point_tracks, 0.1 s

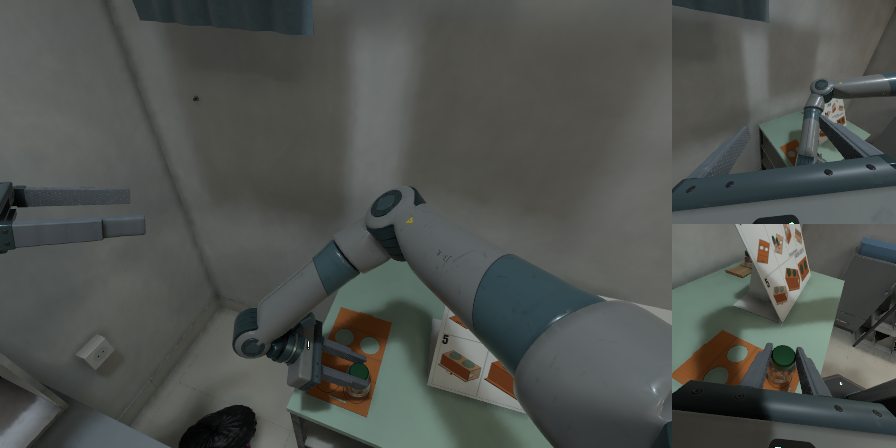R 52 320 705, 80 46 40, 0 65 -76, 43. L -293 -21 455, 78 -7 62, 60 33 -73, 128. Base. Camera 796, 0 -76 -65
0: (313.5, 354.0, 0.658)
1: (358.2, 356.6, 0.729)
2: (359.9, 385.4, 0.681)
10: (5.0, 212.6, 0.381)
11: (133.7, 225.6, 0.402)
12: (119.4, 194.2, 0.509)
base: (0.000, 0.000, 0.000)

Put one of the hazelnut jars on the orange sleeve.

0: (312.5, 355.3, 0.658)
1: (357.3, 360.1, 0.725)
2: (358.6, 384.3, 0.685)
10: (5.9, 212.4, 0.382)
11: (134.5, 225.4, 0.402)
12: (120.0, 194.1, 0.510)
